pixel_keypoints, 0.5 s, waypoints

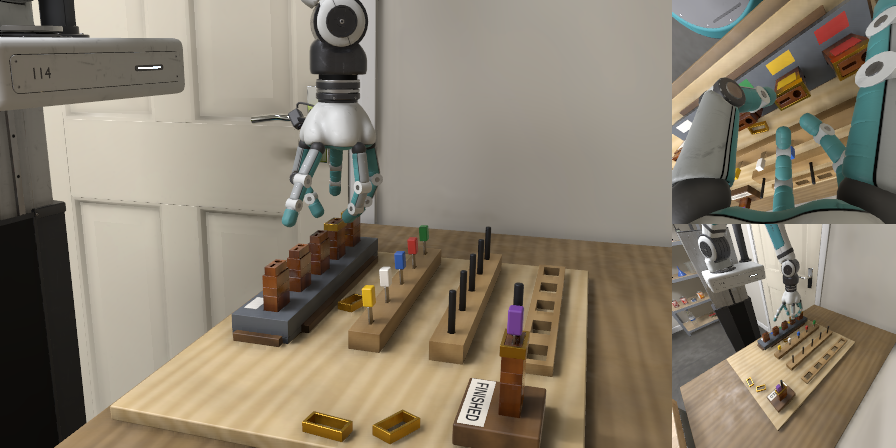R 1 -21 991, -1 97 24, 96 7 -28, 36, tips 0 -27 147, 104 -34 137, 15 21 146, -15 20 146, -102 -33 138. Base. Camera 343, -1 -97 -25

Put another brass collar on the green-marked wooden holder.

R497364295471523283522517318t500500500i509497492m501502500r499502500l489496491 B500500500
